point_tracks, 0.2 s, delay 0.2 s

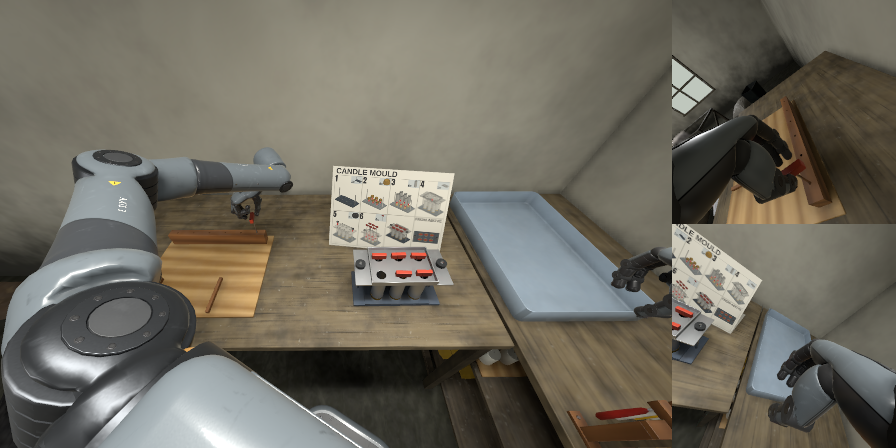R 499 120 372, 1 72 69, 33 -65 68, 34, tips 17 22 123, 26 72 125, 6 72 124, -13 40 66. L -300 -38 788, 0 71 70, 99 -12 12, 22, tips 16 -28 124, 25 -66 125, 6 -66 125, -13 -40 66. Base. Head 27 45. Camera 682, 0 -71 -70
0: (721.7, 248.5, 0.289)
1: (645.8, 310.0, 0.353)
2: (626.8, 281.6, 0.390)
3: (0.017, 0.022, 0.123)
4: (0.026, 0.072, 0.125)
5: (0.006, 0.072, 0.124)
6: (-0.013, 0.040, 0.066)
10: (239.4, 183.6, 0.703)
11: (255.7, 211.4, 0.790)
12: (243.5, 212.7, 0.785)
13: (0.016, -0.028, 0.124)
14: (0.025, -0.066, 0.125)
15: (0.006, -0.066, 0.125)
16: (-0.013, -0.040, 0.066)
base: (0.000, 0.000, 0.000)
head: (0.473, 0.779)

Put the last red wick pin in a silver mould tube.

0: (721.5, 248.4, 0.289)
1: (645.7, 310.0, 0.353)
2: (626.6, 281.5, 0.390)
3: (0.017, 0.021, 0.123)
10: (240.2, 186.3, 0.711)
11: (256.2, 213.5, 0.798)
12: (244.1, 214.8, 0.793)
13: (0.017, -0.028, 0.124)
15: (0.006, -0.067, 0.125)
